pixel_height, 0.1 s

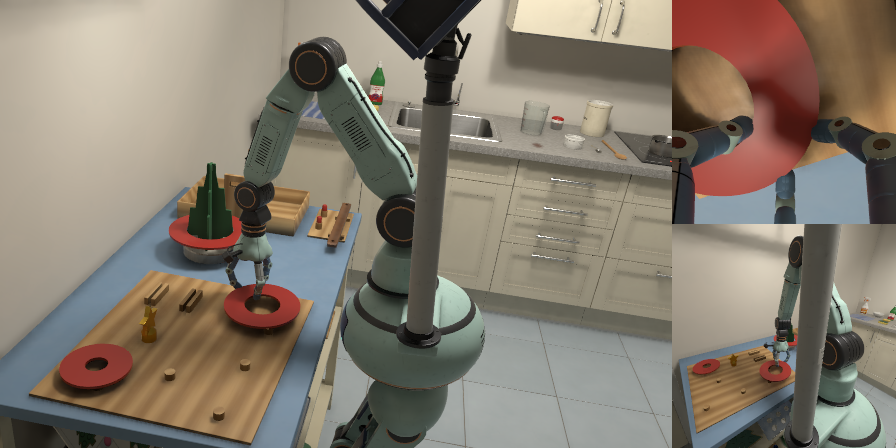R -132 824 1370, 2 100 -5, -42 5 91, 52, tips 0 -37 147, 27 17 146, -28 18 146. Base. Camera 869, 4 42 91, 100 -10 0

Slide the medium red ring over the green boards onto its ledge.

R251272085500502500485t500517495i489490496m512486495 B500500500
